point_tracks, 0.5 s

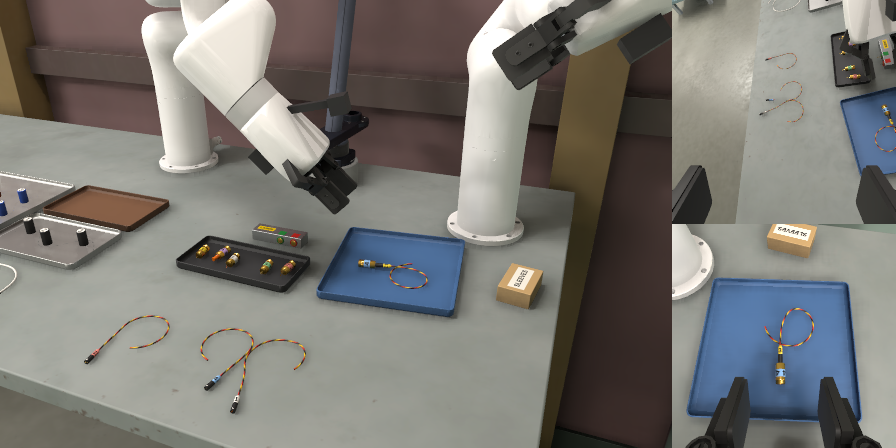R -1 -50 844, 70 69 17, -23 45 -87, 45. L 171 -150 563, -78 50 36, 35 -13 93, 89. Camera 473, -2 -89 -46
0: (273.8, 126.5, 0.824)
1: (339.4, 178.8, 0.873)
2: (328.9, 196.9, 0.816)
10: (638.5, -17.5, 0.520)
11: (519.1, 71.1, 0.614)
12: (511.3, 57.1, 0.513)

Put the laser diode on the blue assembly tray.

0: (270.0, 120.1, 0.819)
1: (339.3, 167.3, 0.888)
2: (321.7, 197.3, 0.794)
10: (638.4, -17.6, 0.520)
11: (519.1, 71.1, 0.614)
12: (511.4, 57.1, 0.513)
